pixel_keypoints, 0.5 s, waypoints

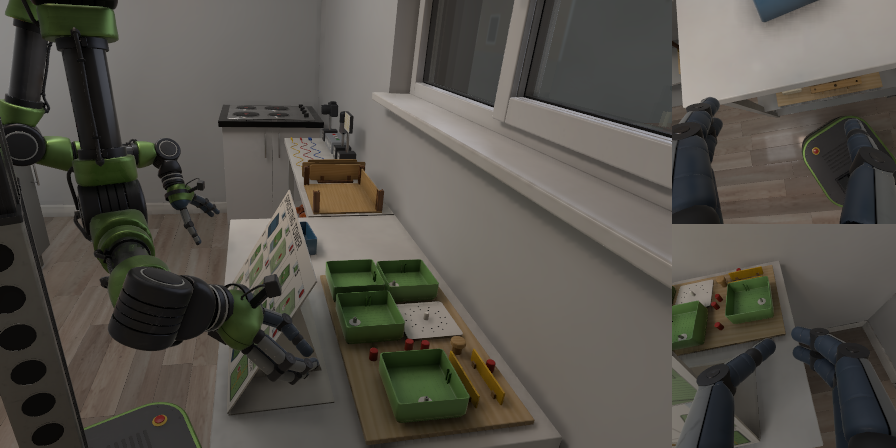R -47 192 632, 74 58 34, 7 44 -90, 17, tips 0 -18 145, 12 16 147, -12 16 147. L -393 3 1319, 48 74 47, -8 57 -82, 126, tips 0 75 145, 12 -74 147, -12 -74 147. Base. Camera 1513, 5 -91 -41

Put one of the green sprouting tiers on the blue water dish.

R403640497470688501470719494t500500500i500500500m500500500 L345455497362523497378481497 B514453500
